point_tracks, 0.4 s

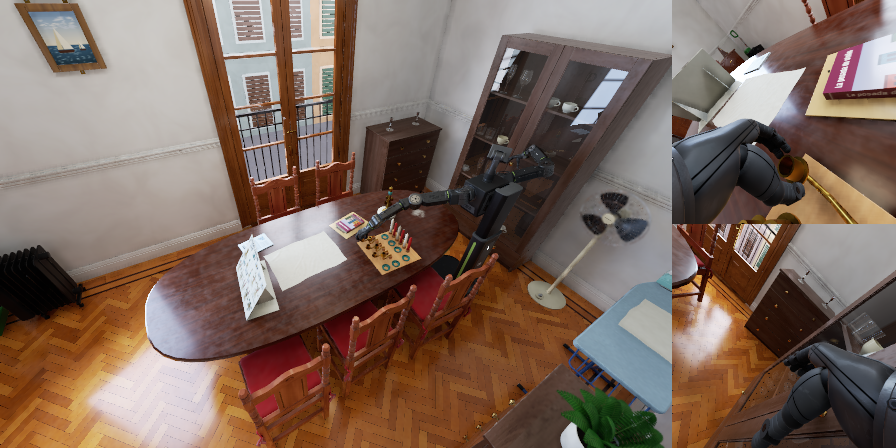R 1504 -504 2387, -3 75 66, -52 -57 63, 81, tips 13 -10 103, 18 89 104, 3 90 105, -11 90 102, -24 88 86. L 191 104 2060, 2 74 68, 99 -9 8, 40, tips 13 -13 104, 20 -66 106, 6 -66 105, -9 -33 56, -18 -32 51. Base. Camera 1497, 3 -75 -66
0: (517.8, 151.0, 2.308)
1: (516.9, 166.6, 2.356)
2: (506.0, 161.4, 2.419)
3: (0.013, -0.010, 0.103)
4: (0.018, 0.089, 0.104)
5: (0.003, 0.090, 0.105)
6: (-0.011, 0.090, 0.102)
7: (-0.024, 0.088, 0.086)
10: (361.8, 225.3, 1.979)
11: (365.0, 236.8, 2.063)
12: (357.0, 237.6, 2.058)
13: (0.013, -0.013, 0.104)
14: (0.020, -0.066, 0.106)
15: (0.006, -0.066, 0.105)
16: (-0.009, -0.033, 0.056)
17: (-0.018, -0.032, 0.051)
base: (0.000, 0.000, 0.000)

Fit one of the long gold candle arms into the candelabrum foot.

10: (361.8, 225.4, 1.981)
11: (364.3, 237.0, 2.064)
12: (357.6, 237.6, 2.060)
13: (0.013, -0.018, 0.104)
14: (0.020, -0.060, 0.106)
15: (0.006, -0.061, 0.105)
